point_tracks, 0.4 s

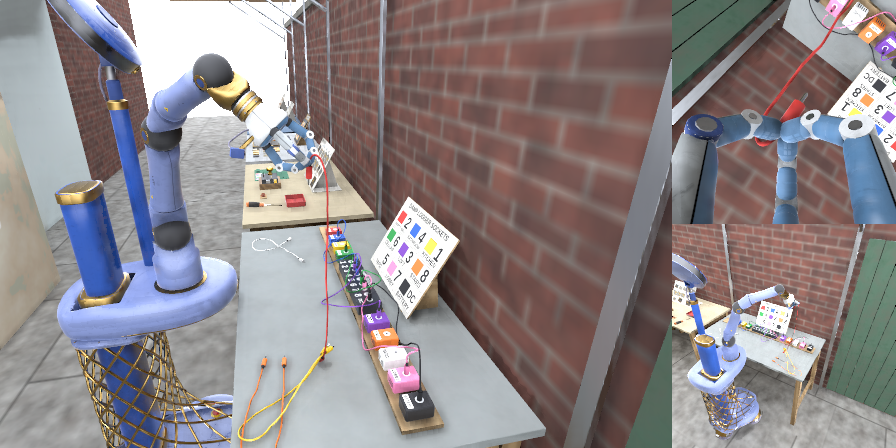R -54 -120 811, 72 67 17, -7 -17 98, 0, tips 0 -10 133, 6 2 130, -5 7 135. Base. Camera 1618, -2 -92 -38
0: (263.7, 121.6, 0.790)
1: (308.5, 163.9, 0.801)
2: (308.4, 163.6, 0.820)
3: (0.000, -0.010, 0.133)
4: (0.006, 0.002, 0.130)
5: (-0.005, 0.007, 0.135)
base: (0.000, 0.000, 0.000)

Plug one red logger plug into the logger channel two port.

0: (250.6, 77.0, 0.786)
1: (303.0, 104.8, 0.770)
2: (303.6, 109.6, 0.794)
3: (0.000, 0.003, 0.123)
4: (-0.009, -0.005, 0.118)
5: (0.014, -0.008, 0.115)
